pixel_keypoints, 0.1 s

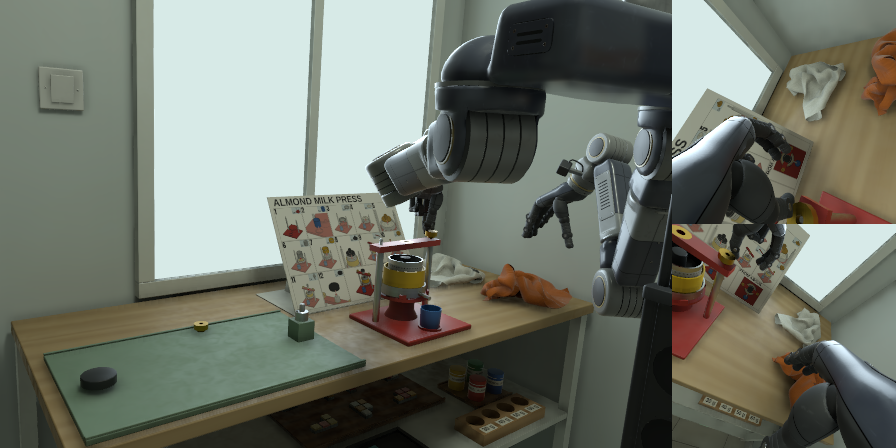R 489 32 1258, -6 98 18, -50 -18 85, 96, tips 15 -12 123, 21 106 124, 4 106 125, -13 107 122, -28 104 102. L 235 11 1365, -7 98 18, -7 18 -98, 44, tips 5 -22 122, 24 -81 125, 7 -81 125, -10 -40 66, -21 -40 59. Base. Camera 452, 6 -98 -18

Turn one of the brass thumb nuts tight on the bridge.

R716442500731527500690512500 L601436490599511487594504493t514508503i500499500m500500500r500500500l500500499 B500500499
